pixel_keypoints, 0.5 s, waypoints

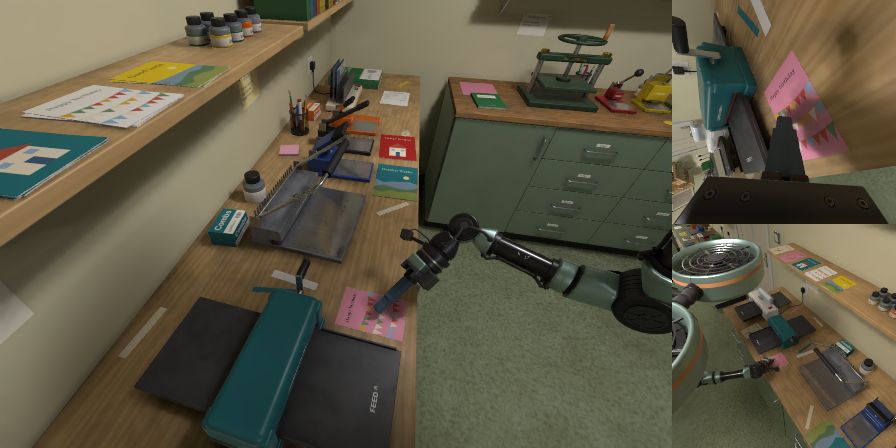R 98 182 684, -69 71 15, 55 38 74, 0. Camera 616, 2 -75 -66

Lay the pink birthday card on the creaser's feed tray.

R582570509
